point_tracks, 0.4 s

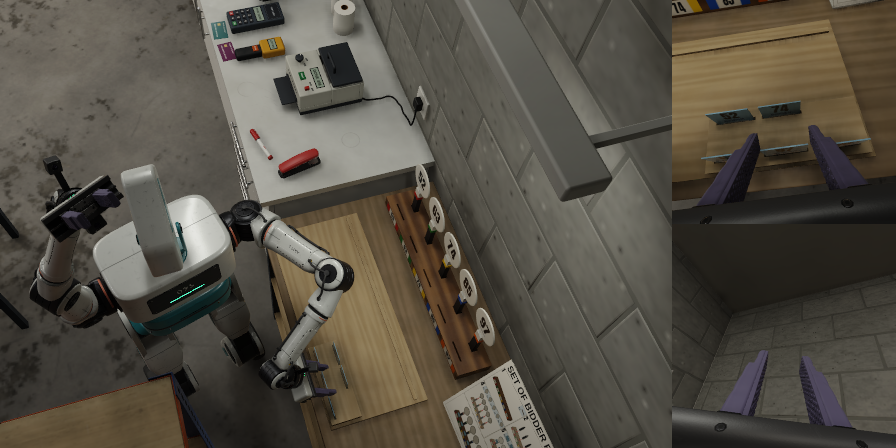R -362 -21 1063, 48 4 -87, -71 61 -36, 42. L -26 451 2027, 53 24 81, 31 84 -45, 65. Base. Camera 2058, 4 -48 -88
0: (83.1, 207.3, 1.168)
1: (113.4, 197.0, 1.074)
2: (79.2, 221.6, 1.052)
10: (302.6, 376.6, 1.929)
11: (330.6, 393.0, 2.008)
12: (321.7, 365.4, 2.046)
base: (0.000, 0.000, 0.000)

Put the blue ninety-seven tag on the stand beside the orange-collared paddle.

0: (83.1, 207.3, 1.168)
1: (113.5, 197.0, 1.074)
2: (79.3, 221.5, 1.052)
10: (302.6, 377.7, 1.939)
11: (328.3, 387.6, 2.027)
12: (323.6, 373.0, 2.047)
